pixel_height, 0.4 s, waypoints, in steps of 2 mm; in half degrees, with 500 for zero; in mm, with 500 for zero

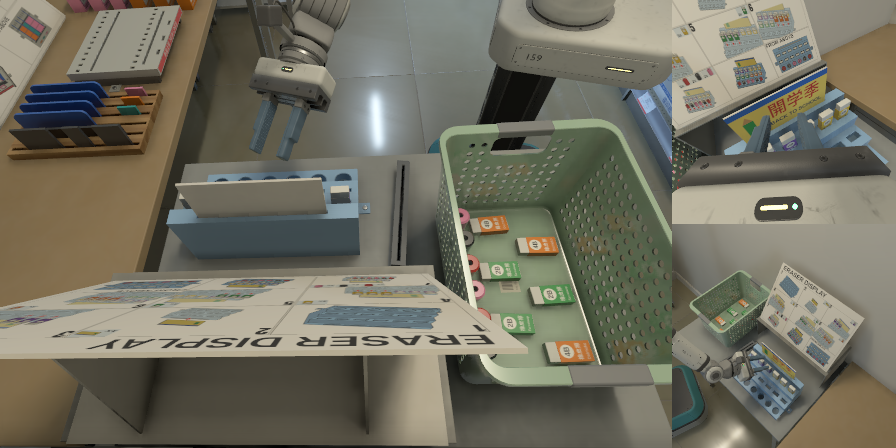R -124 418 372, -35 42 -84, -89 12 44, 37. Camera 1427, -6 86 50, 100 7 0

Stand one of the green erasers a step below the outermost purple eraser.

R369148520525535473500
